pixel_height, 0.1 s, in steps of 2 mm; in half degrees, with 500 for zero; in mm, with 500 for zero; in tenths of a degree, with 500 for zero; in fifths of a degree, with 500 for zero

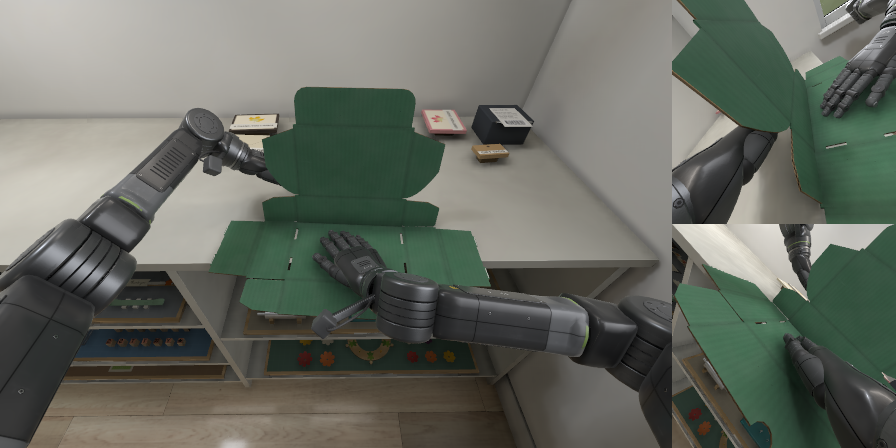R 18 491 322, -9 97 24, -36 -25 90, 30, tips 55 104 75, 27 143 97, 5 155 101, -17 144 98, -39 121 88. L -107 436 502, 22 97 -9, -94 19 -28, 30, tips 59 -102 75, 27 -143 97, 4 -150 106, -17 -145 97, -39 -121 88. Base. Head 0 36. Camera 1274, 0 71 71, 100 0 0

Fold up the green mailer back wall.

R345289386493500497485t501501499i500497504m501490511r502496505l499502497 L280201414507486497499t501499499i500500500m500497496r500500500l499498497 B500500500 E501500
